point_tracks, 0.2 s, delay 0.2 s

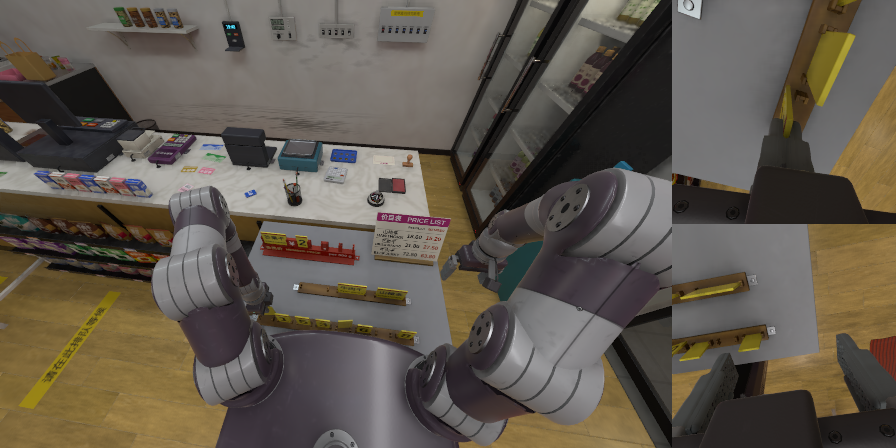R 363 149 639, 0 62 78, 99 9 -7, 94. L -257 306 813, 0 63 78, 1 78 -63, 4. Base. Camera 915, 0 -63 -78
0: (483.9, 253.4, 0.545)
1: (441.6, 273.1, 0.643)
2: (482.9, 277.3, 0.635)
10: (254.9, 294.9, 0.720)
11: (263.4, 310.7, 0.806)
12: (264.7, 304.1, 0.821)
base: (0.000, 0.000, 0.000)

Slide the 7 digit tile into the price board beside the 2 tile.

0: (484.1, 253.6, 0.545)
1: (441.7, 273.3, 0.642)
2: (483.0, 277.5, 0.634)
10: (248.5, 284.8, 0.662)
11: (258.6, 302.4, 0.749)
12: (259.7, 296.5, 0.762)
